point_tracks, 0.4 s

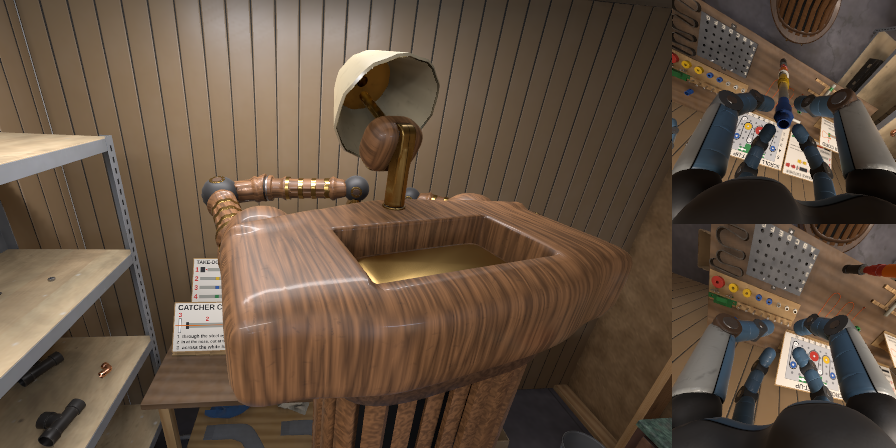R 268 160 1324, -6 92 38, -95 -17 27, 45, tips 0 -33 179, 32 0 179, 0 32 179, -32 0 179. L 46 150 1089, -6 92 39, -19 37 -91, 45, tips 0 33 178, 32 0 178, 0 -32 178, -32 0 178. Base. Camera 1127, 5 -92 -39
0: (402.7, 235.2, 1.279)
1: (406.5, 262.7, 1.315)
2: (390.9, 259.5, 1.333)
3: (0.000, -0.033, 0.179)
4: (0.032, 0.000, 0.179)
5: (0.000, 0.032, 0.179)
6: (-0.032, 0.000, 0.179)
10: (351.0, 234.9, 1.043)
11: (346.9, 271.1, 1.060)
12: (349.8, 261.8, 1.119)
13: (0.000, 0.033, 0.178)
14: (0.032, 0.000, 0.178)
15: (0.000, -0.032, 0.178)
16: (-0.032, 0.000, 0.178)
base: (0.000, 0.000, 0.000)

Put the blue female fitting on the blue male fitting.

0: (406.8, 244.1, 1.362)
1: (410.4, 268.7, 1.408)
2: (395.7, 267.6, 1.409)
6: (-0.033, 0.000, 0.179)
10: (337.9, 218.1, 1.030)
11: (333.7, 255.3, 1.045)
12: (337.6, 246.2, 1.108)
13: (0.000, 0.034, 0.179)
14: (0.036, 0.000, 0.178)
15: (0.000, -0.035, 0.178)
16: (-0.036, 0.000, 0.178)
